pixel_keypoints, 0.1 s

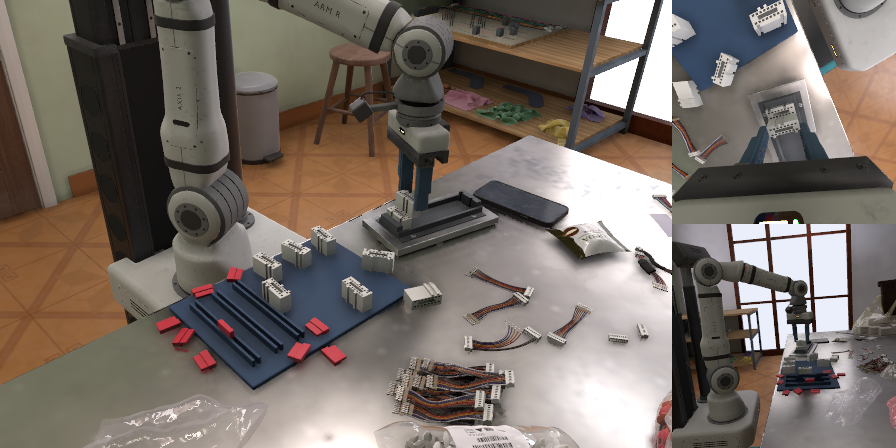R 118 -46 936, 0 85 52, -33 -49 81, 45. Camera 1271, 1 -85 -52

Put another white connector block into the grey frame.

R580355506583476511568451502
